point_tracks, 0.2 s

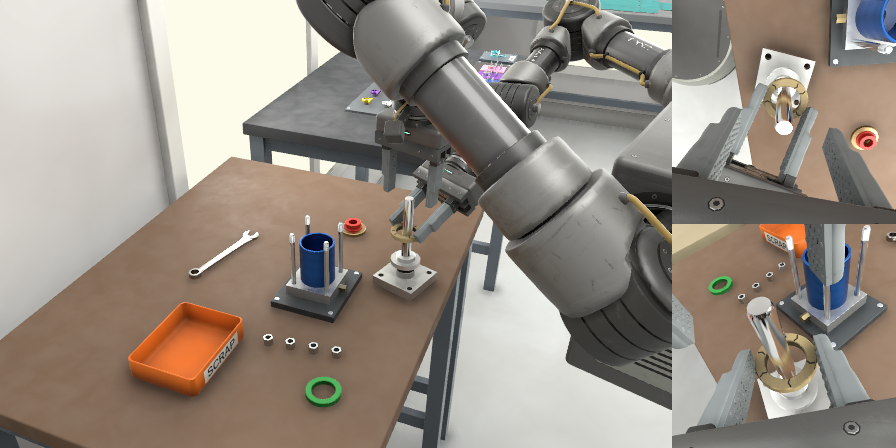R 118 4 1035, -69 70 -17, -60 -42 68, 48. L 115 -52 995, 0 85 53, -77 -34 54, 68. Base. Camera 658, 0 -85 -53
0: (457.1, 174.4, 1.056)
1: (422.6, 234.3, 1.012)
2: (394.2, 216.4, 1.059)
10: (414.4, 117.5, 0.931)
11: (386.2, 181.0, 1.018)
12: (433.4, 198.6, 0.971)
base: (0.000, 0.000, 0.000)

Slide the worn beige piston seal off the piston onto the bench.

0: (459.6, 154.5, 1.037)
1: (421.3, 212.9, 0.998)
2: (398.4, 199.3, 1.034)
10: (405.8, 107.5, 0.889)
11: (385.4, 168.8, 0.989)
12: (422.5, 193.7, 0.929)
